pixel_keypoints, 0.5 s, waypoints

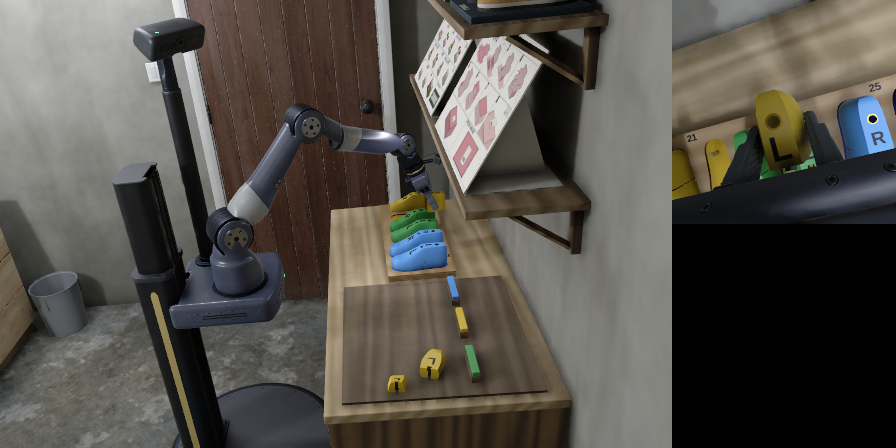R 311 -68 1969, 50 77 39, -1 46 -89, 42. Base. Camera 1005, -10 -89 -45

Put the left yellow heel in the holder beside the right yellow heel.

R568408557583447553585456559 B500500500
